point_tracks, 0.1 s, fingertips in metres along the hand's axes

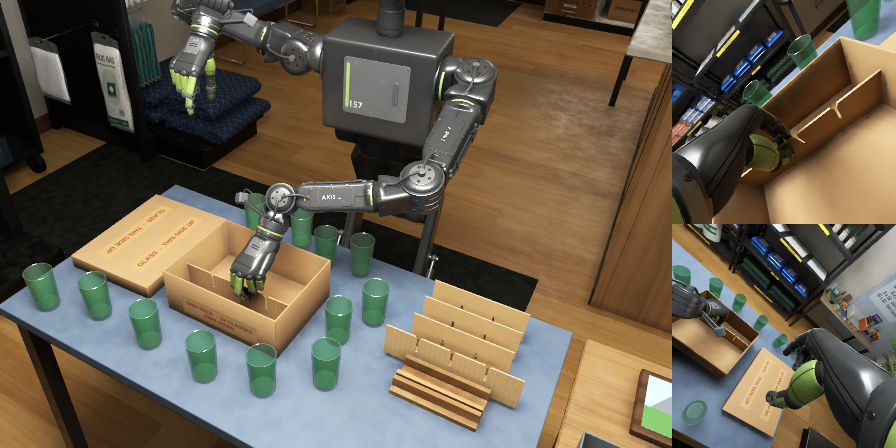R -298 -269 1318, -4 80 59, -38 54 -75, 43, tips 15 7 125, 16 86 126, 6 44 74, -10 40 66, -21 39 60. L -193 150 1312, -6 82 56, 55 -45 71, 5, tips 15 -37 124, 24 -57 125, 7 -56 125, -10 -43 56, -22 -42 51. Base. Camera 981, 3 -80 -60
0: (194.3, 47.7, 1.247)
1: (207.6, 95.6, 1.341)
2: (191.8, 106.5, 1.294)
3 thumb: (0.015, 0.007, 0.125)
4 index: (0.016, 0.086, 0.126)
5 middle: (0.006, 0.044, 0.074)
6 ring: (-0.010, 0.040, 0.066)
7 little: (-0.021, 0.039, 0.060)
10: (245.5, 247.4, 1.245)
11: (250.7, 288.3, 1.321)
12: (243.4, 294.1, 1.304)
13 thumb: (0.015, -0.037, 0.124)
14 index: (0.024, -0.057, 0.125)
15 middle: (0.007, -0.056, 0.125)
16 ring: (-0.010, -0.043, 0.056)
17 little: (-0.022, -0.042, 0.051)
base: (0.000, 0.000, 0.000)

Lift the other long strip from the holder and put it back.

0: (194.3, 47.6, 1.247)
1: (207.6, 95.5, 1.342)
2: (191.9, 106.4, 1.295)
3 thumb: (0.015, 0.008, 0.125)
4 index: (0.016, 0.087, 0.126)
6 ring: (-0.010, 0.040, 0.067)
10: (245.7, 247.1, 1.244)
11: (251.0, 287.9, 1.321)
12: (243.3, 294.0, 1.303)
14 index: (0.024, -0.057, 0.126)
15 middle: (0.007, -0.057, 0.125)
16 ring: (-0.010, -0.040, 0.060)
17 little: (-0.022, -0.040, 0.054)
